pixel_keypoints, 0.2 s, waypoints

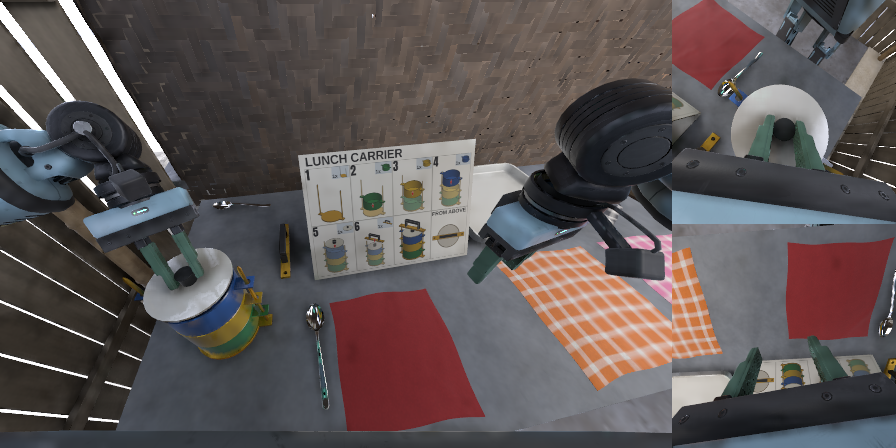R 244 66 343, 0 69 72, -94 25 -24, 61. L -232 78 343, 34 90 26, -82 42 -39, 25. Base. Head 0 46. Camera 1305, 0 -70 -72

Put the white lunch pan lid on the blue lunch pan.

R710476499 L305467502343579517356570488 B500500500
